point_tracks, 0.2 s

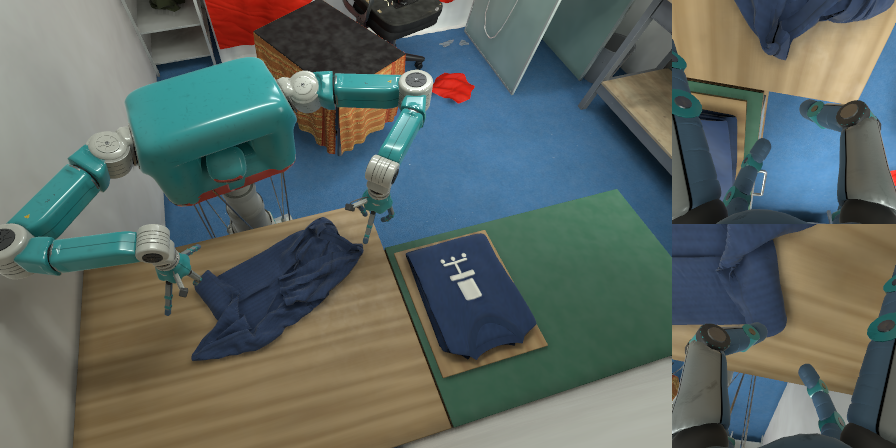R -408 151 1024, -2 50 86, -98 -20 10, 43, tips 0 -28 123, 96 0 109, 0 29 123, -96 0 108. L 115 -23 1130, 0 50 86, -95 -28 16, 40, tips 0 27 123, 95 0 110, 0 -26 123, -96 0 109. Base. Camera 1132, 0 -50 -86
0: (167.7, 260.5, 0.920)
1: (194.9, 281.5, 1.021)
2: (173.0, 276.5, 1.027)
3: (0.000, -0.028, 0.123)
4: (0.096, 0.000, 0.109)
5: (0.000, 0.029, 0.123)
6: (-0.096, 0.000, 0.108)
10: (377.5, 192.1, 1.026)
11: (363.8, 212.4, 1.135)
12: (383.1, 218.0, 1.125)
13: (0.000, 0.027, 0.123)
14: (0.095, 0.000, 0.110)
15: (0.000, -0.026, 0.123)
16: (-0.096, 0.000, 0.109)
base: (0.000, 0.000, 0.000)

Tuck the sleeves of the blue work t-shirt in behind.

0: (174.4, 266.1, 0.913)
1: (200.8, 287.6, 1.012)
2: (179.3, 280.9, 1.021)
6: (-0.096, 0.000, 0.109)
10: (377.5, 192.0, 1.026)
11: (363.9, 212.4, 1.135)
12: (383.1, 218.0, 1.125)
13: (0.000, 0.028, 0.123)
14: (0.096, 0.000, 0.109)
base: (0.000, 0.000, 0.001)
